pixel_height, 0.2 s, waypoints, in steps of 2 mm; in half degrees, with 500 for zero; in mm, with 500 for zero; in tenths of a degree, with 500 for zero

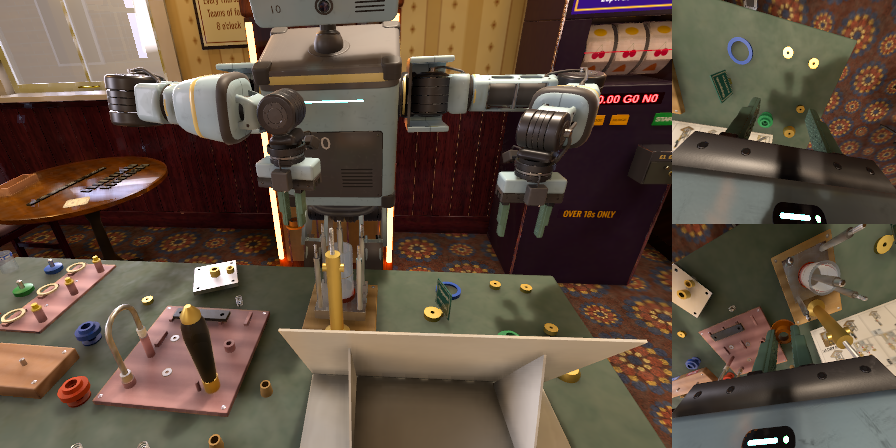R -99 326 640, 0 100 0, 96 0 -28, 19. L 366 384 657, 0 100 0, 99 0 -13, 64. Base. Camera 1346, -2 47 88, 100 5 0

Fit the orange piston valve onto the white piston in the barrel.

R319210514500490500481 L519229481500500500500
